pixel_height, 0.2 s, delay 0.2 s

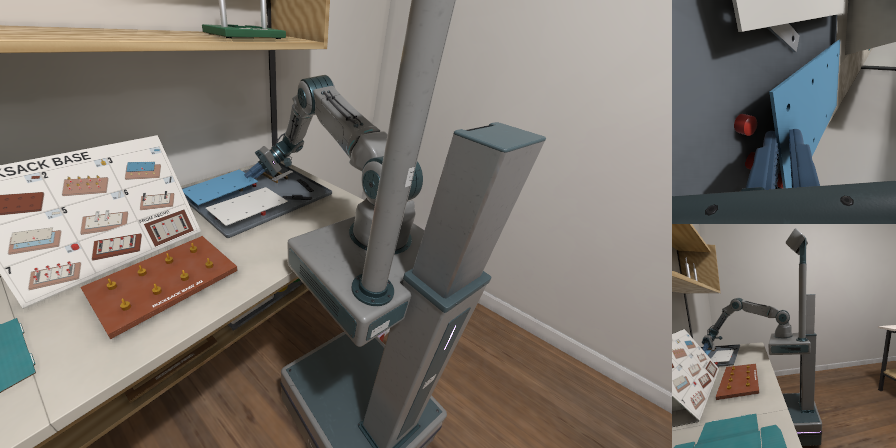R -295 551 1098, -71 51 -49, -36 -86 -37, 10. Base. Camera 593, 5 56 83, 100 -8 0

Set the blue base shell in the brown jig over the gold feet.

R248171062492500509491 B500500500
